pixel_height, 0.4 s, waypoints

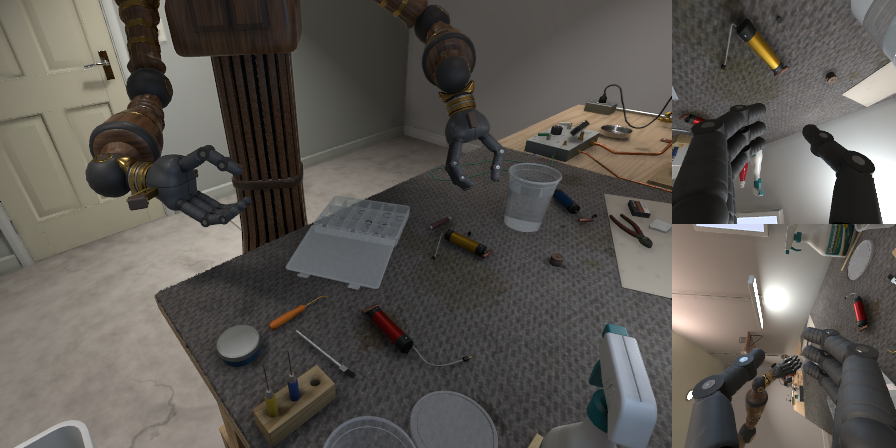R -174 273 557, 97 2 -23, -5 99 -13, 44, tips 0 -32 145, 23 30 146, 0 30 146, -23 30 146. L 296 364 751, 22 81 -55, 97 -21 7, 42, tips 0 31 145, 23 -29 147, 0 -29 147, -23 -29 147. Camera 543, -2 53 85, 100 4 0

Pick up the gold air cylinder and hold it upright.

R243191264515512493501t500500500i500500500m500500500r500500500 L479198137523463527499t500500501i500500500m500500500r500500500
